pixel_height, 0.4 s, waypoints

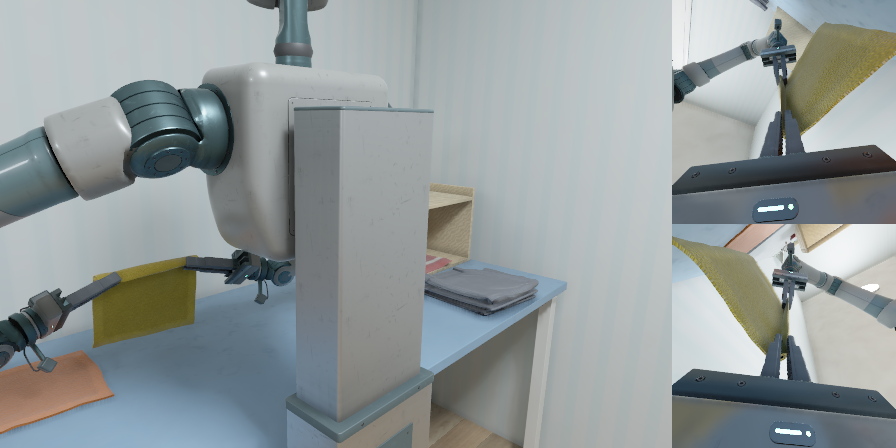R -362 354 1125, -81 -24 -54, 56 -61 -56, 10. L -493 354 994, 54 -24 80, -56 61 56, 5. Base. Camera 563, 0 22 98, 100 -1 0

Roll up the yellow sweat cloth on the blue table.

R188261210528500528497 L111277211529500528499 B500500500
